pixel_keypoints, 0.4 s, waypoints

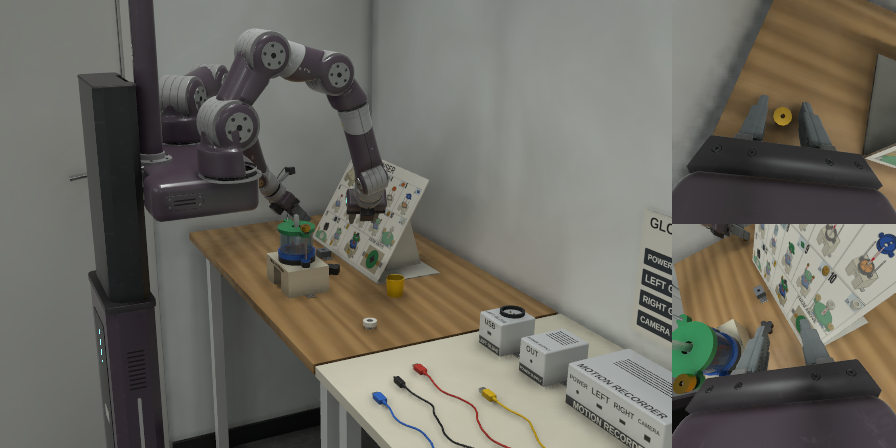R 67 -18 2110, -7 38 92, 100 -3 8, 44. L -110 -21 2645, 57 57 59, 57 25 -78, 44. Base. Camera 803, 0 -95 -30

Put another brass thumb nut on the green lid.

R530459500 L442458500470494501460487501 B500500500
